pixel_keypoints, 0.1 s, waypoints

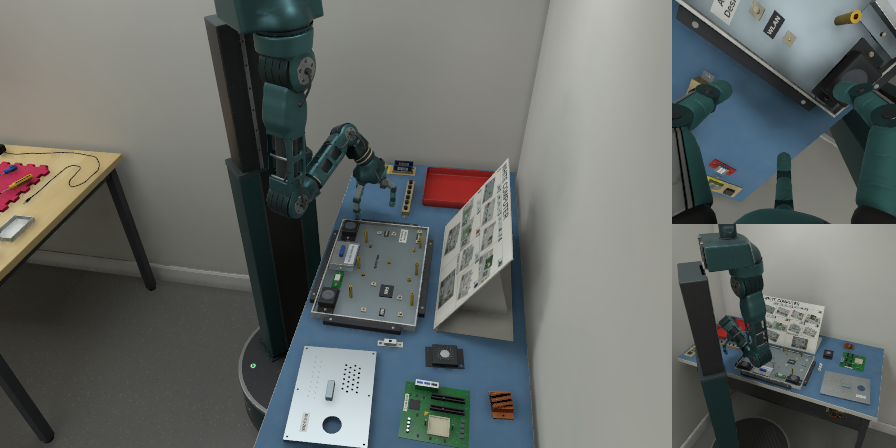R 105 -67 1641, 5 79 62, -99 -2 11, 113, tips 0 -66 153, 55 32 153, -55 32 153. Base. Camera 1043, -5 -79 -62

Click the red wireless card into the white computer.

R551400529566453521535445533t500512500i485491500m515491500 B499500500
